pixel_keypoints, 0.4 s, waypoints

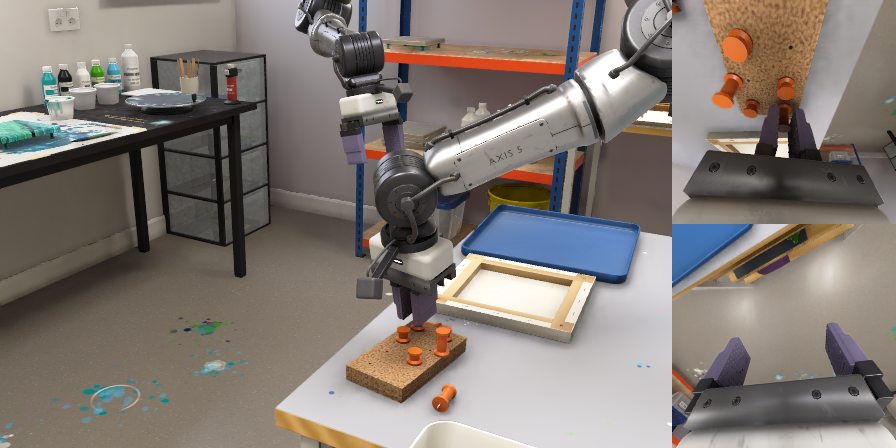R 72 -129 1250, 18 97 16, -69 24 -68, 94. L 104 108 904, 14 87 47, -72 -24 65, 15. Base. Camera 462, 0 -94 -34

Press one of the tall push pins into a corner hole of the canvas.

R527291500 L604471494603590489617597500 B500500500
